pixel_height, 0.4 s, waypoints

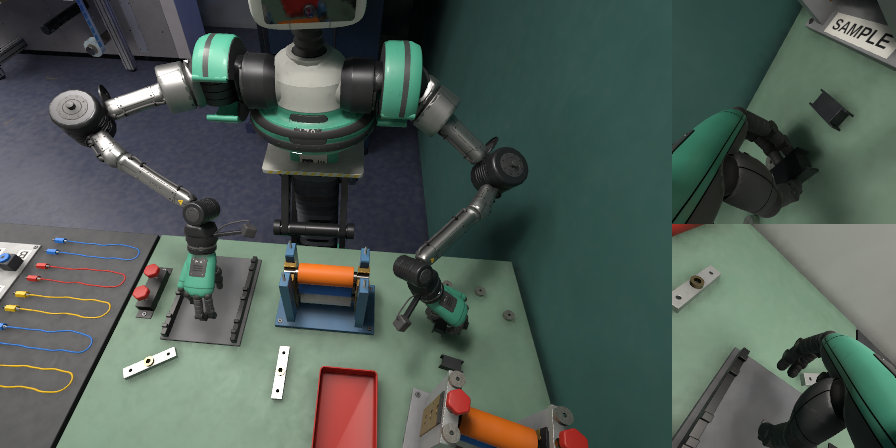R -276 748 369, -4 100 0, -8 0 -100, 59, tips 15 9 125, 23 84 126, 7 84 126, -10 40 66, -22 39 60. L 265 794 334, 8 98 17, -89 -1 45, 22, tips 15 -29 124, 23 -66 125, 6 -66 125, -10 -41 57, -22 -41 52. Base. Camera 849, 1 78 62, 100 -1 0

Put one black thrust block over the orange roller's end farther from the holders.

R214298101500500500501t499500500i500501500m500500500r500500499l500500500 L434308117500494500485t502480494i499511496m500510496r499500500l500500499 B500500500
